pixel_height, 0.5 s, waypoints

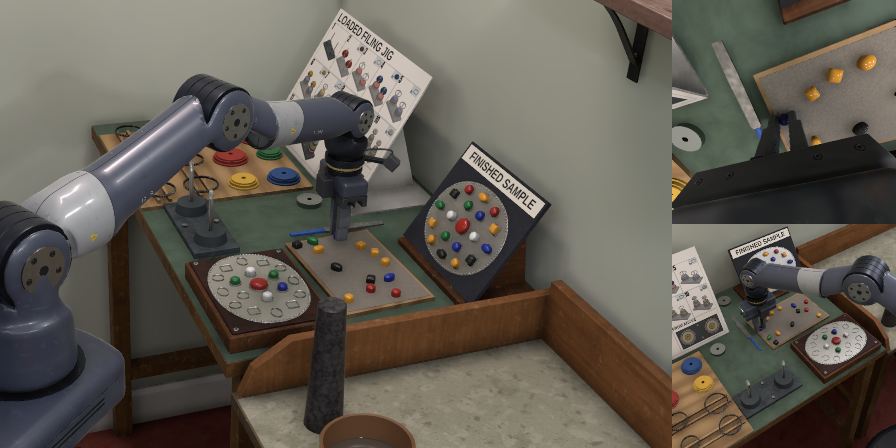R 69 947 1765, -1 100 0, 39 0 -92, 15. Camera 972, 3 47 88, 100 -7 0

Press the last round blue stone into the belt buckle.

R338222042500500500485
